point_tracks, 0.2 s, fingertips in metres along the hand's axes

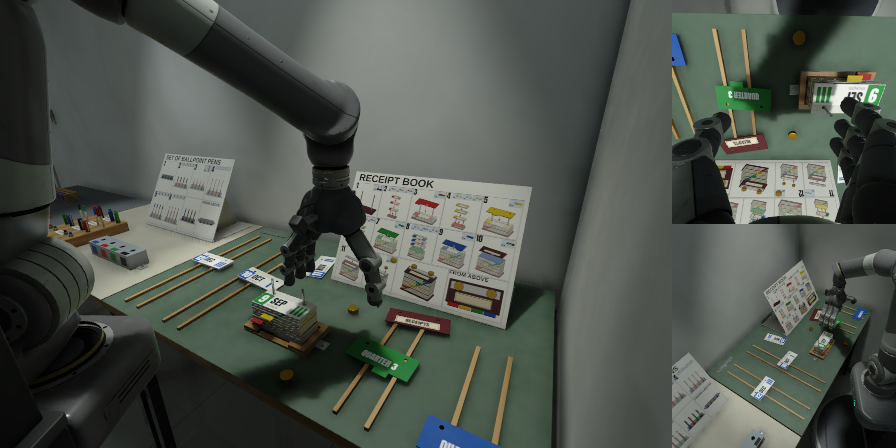R -4 101 594, 2 93 36, -83 -18 53, 138, tips 0 -82 176, 30 80 178, 0 79 178, -30 79 178. Base. Camera 449, -3 -94 -35
0: (331.2, 216.1, 0.551)
1: (371.9, 292.2, 0.551)
2: (299.2, 267.9, 0.636)
3 thumb: (0.000, -0.082, 0.176)
4 index: (0.030, 0.080, 0.178)
5 middle: (0.000, 0.079, 0.178)
6 ring: (-0.030, 0.079, 0.178)
base: (0.000, 0.000, 0.000)

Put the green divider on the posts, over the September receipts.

0: (358.8, 230.9, 0.536)
1: (398.2, 308.7, 0.538)
2: (324.2, 282.1, 0.620)
3 thumb: (0.000, -0.076, 0.178)
4 index: (0.030, 0.075, 0.179)
5 middle: (0.000, 0.075, 0.179)
6 ring: (-0.030, 0.075, 0.179)
